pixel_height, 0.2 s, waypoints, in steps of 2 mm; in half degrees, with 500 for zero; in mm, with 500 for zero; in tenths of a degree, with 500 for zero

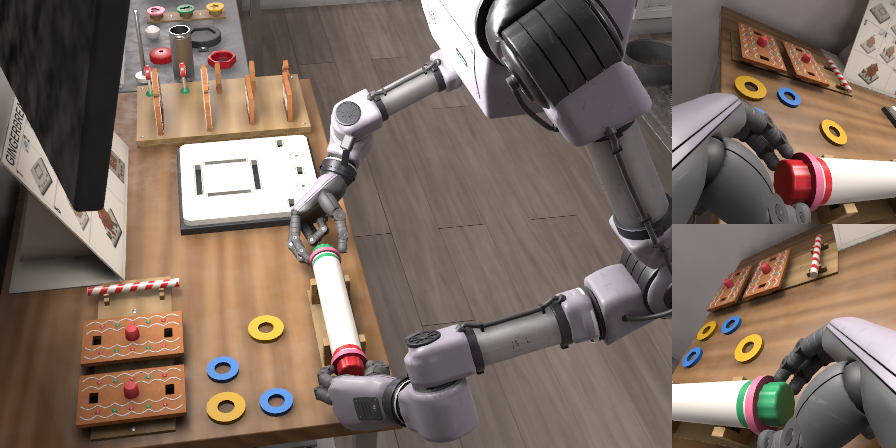R -18 1010 1235, 28 50 -82, -95 27 -16, 43, tips 14 18 124, 23 77 125, 5 76 125, -12 42 56, -28 39 51. L 26 1010 959, -3 49 87, 97 -19 14, 42, tips 15 -20 124, 23 -79 125, 5 -76 126, -12 -42 56, -27 -39 51. Base. Camera 1926, 0 61 79, 100 0 0

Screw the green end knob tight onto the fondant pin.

R324250458495500528499t500500500i500499500m500500500r500499505l500499504 L350371458505500462501t500500500i500502500m500500499r500501505l500501505 B500500500
